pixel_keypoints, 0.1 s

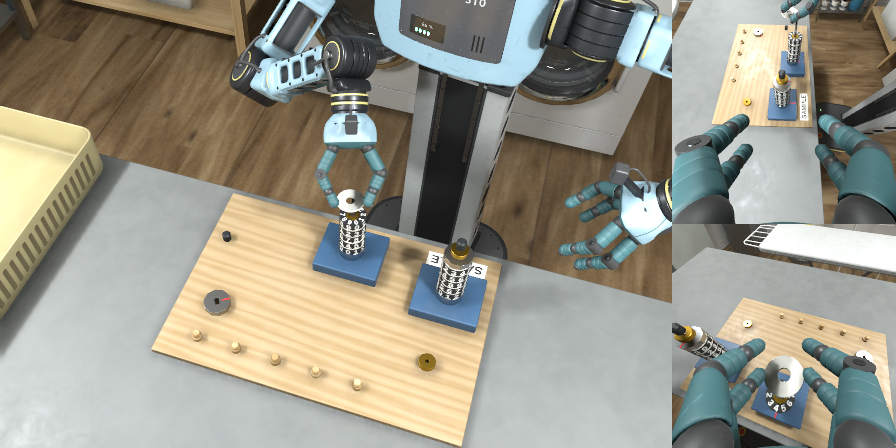R 23 -41 1127, 1 100 9, -100 1 -2, 37, tips 19 -27 131, 19 27 131, -19 28 131, -19 -28 131. L 351 12 1024, -63 29 72, 28 -77 57, 71, tips 19 44 131, 19 -44 131, -19 -44 131, -19 44 131. Camera 1111, 0 -59 -81

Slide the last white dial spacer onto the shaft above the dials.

R517344520535454521497454522t500500500i500500500m500494499r500506499 L818472500742473501737550499i500500499m500501501r500499501
